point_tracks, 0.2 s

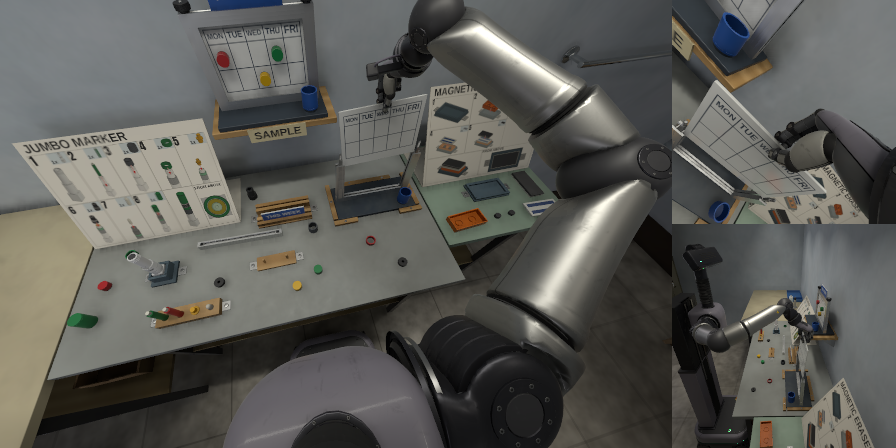R 110 -267 506, 4 51 86, -20 -84 50, 0, tips 13 32 104, 21 44 106, 6 44 105, -8 37 46. Base. Head -12 59. Camera 1410, 0 -52 -86
0: (393.8, 40.8, 0.402)
1: (385.1, 107.5, 0.501)
2: (382.4, 102.4, 0.511)
3: (0.013, 0.032, 0.104)
4: (0.021, 0.044, 0.106)
5: (0.006, 0.044, 0.105)
6: (-0.008, 0.037, 0.046)
base: (0.000, 0.000, 0.000)
head: (-0.206, 1.028)

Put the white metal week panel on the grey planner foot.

0: (393.4, 44.1, 0.407)
1: (384.9, 109.6, 0.505)
2: (382.1, 104.6, 0.515)
3: (0.015, 0.047, 0.098)
4: (0.018, 0.035, 0.102)
5: (0.005, 0.037, 0.101)
